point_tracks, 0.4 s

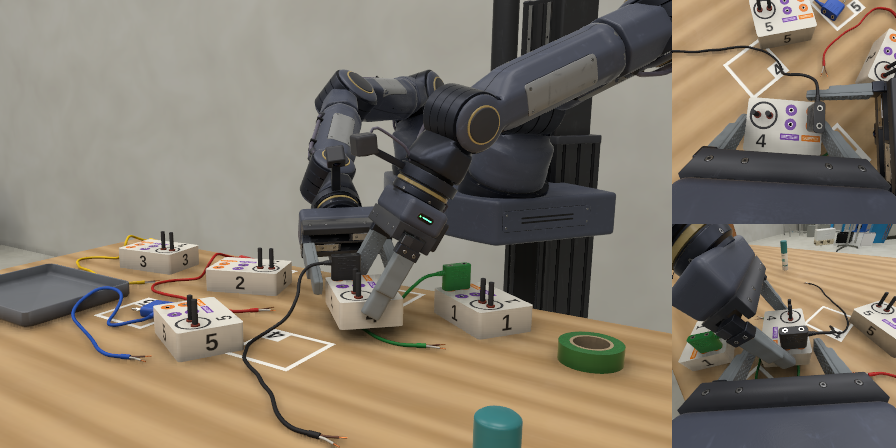R 24 67 797, 16 59 -79, -98 4 -17, 84. L 32 77 757, -49 87 9, -17 -19 97, 100. Camera 263, 0 -98 -20
0: (338.5, 219.7, 0.892)
1: (397.3, 276.4, 0.806)
2: (312.5, 281.3, 0.788)
10: (415.3, 198.3, 0.747)
11: (352.4, 276.2, 0.815)
12: (374.9, 307.1, 0.699)

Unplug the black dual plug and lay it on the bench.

0: (339.2, 222.4, 0.887)
1: (398.1, 279.6, 0.801)
2: (312.6, 284.4, 0.783)
10: (415.5, 197.8, 0.747)
11: (353.5, 277.0, 0.809)
12: (373.7, 304.7, 0.705)
